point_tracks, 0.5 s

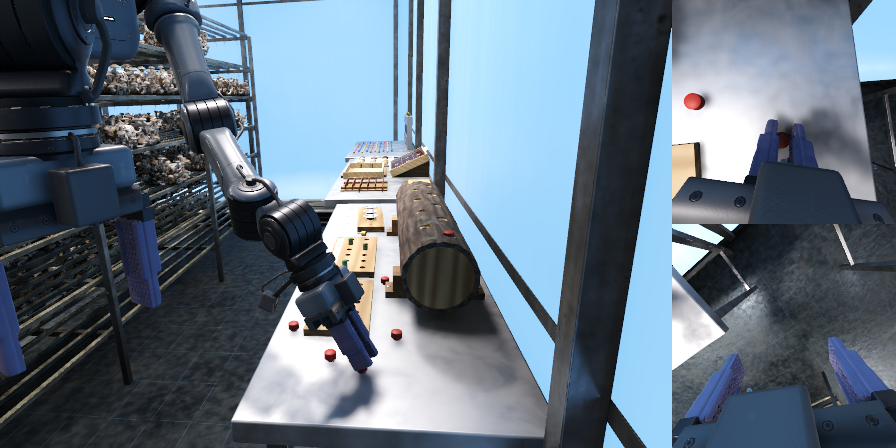R -188 69 324, 4 96 28, -50 26 -83, 94. L 39 187 621, 49 87 5, -37 27 -89, 16. Base. Camera 381, -4 -96 -28
0: (47.3, 154.3, 0.291)
1: (148.0, 287.2, 0.371)
2: (-5.5, 354.9, 0.277)
10: (320.3, 281.8, 0.615)
11: (357.9, 361.0, 0.605)
12: (365.9, 347.5, 0.637)
base: (0.000, 0.000, 0.000)

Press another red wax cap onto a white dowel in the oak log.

0: (47.7, 154.3, 0.291)
1: (148.2, 287.1, 0.371)
2: (-5.0, 354.7, 0.277)
10: (328.3, 249.6, 0.620)
11: (367.2, 325.0, 0.618)
12: (371.3, 318.5, 0.636)
